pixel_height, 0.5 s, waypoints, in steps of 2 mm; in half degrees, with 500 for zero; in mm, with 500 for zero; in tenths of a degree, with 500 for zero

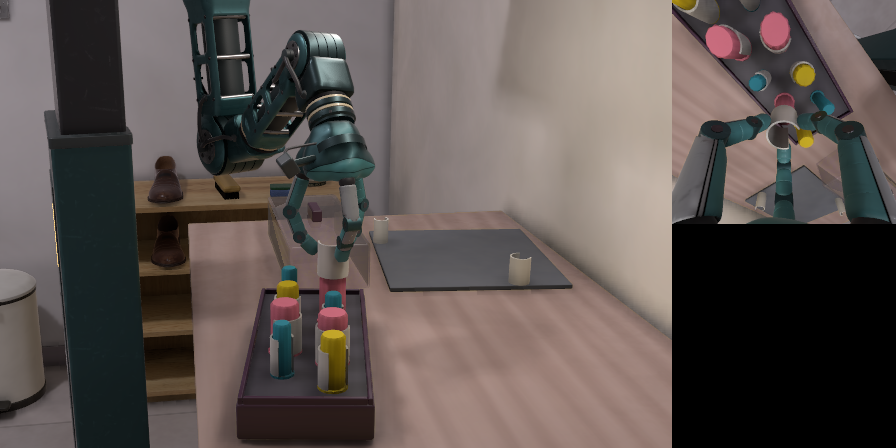R 0 346 1053, 0 100 -1, -38 0 92, 35, tips 0 -26 152, 23 13 152, -22 13 152. Base. Camera 1279, 0 29 96, 100 -1 0

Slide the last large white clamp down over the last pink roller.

R332278443500500500485t500509497i488494495m512494495 B500500500
